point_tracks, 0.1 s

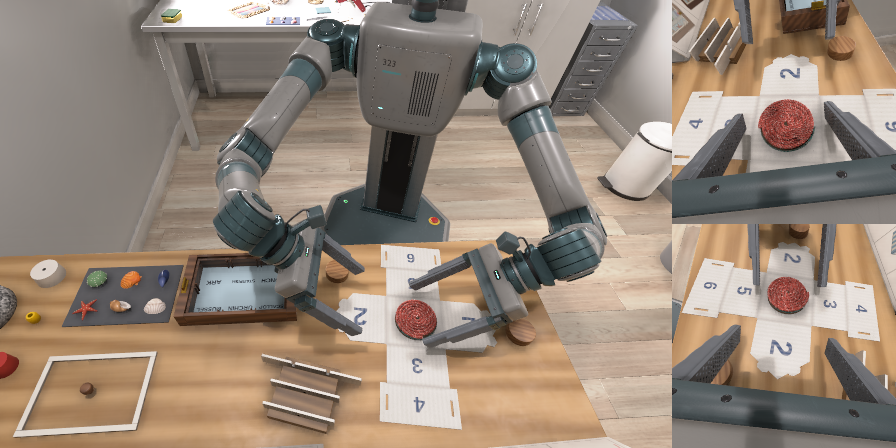R 35 135 674, 65 54 53, -8 75 -66, 116. L 166 165 692, -78 45 43, -8 -75 66, 108. Base. Camera 667, 2 -66 -75
0: (308.9, 265.0, 0.610)
1: (355.4, 265.7, 0.719)
2: (351.8, 331.0, 0.629)
10: (483.4, 286.3, 0.641)
11: (415.4, 281.5, 0.734)
12: (431.2, 342.9, 0.651)
base: (0.000, 0.000, 0.000)

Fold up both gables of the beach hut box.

0: (309.0, 264.7, 0.610)
1: (355.5, 265.5, 0.719)
2: (351.9, 330.7, 0.629)
10: (515.1, 284.6, 0.619)
11: (441.3, 274.8, 0.719)
12: (457.9, 342.7, 0.628)
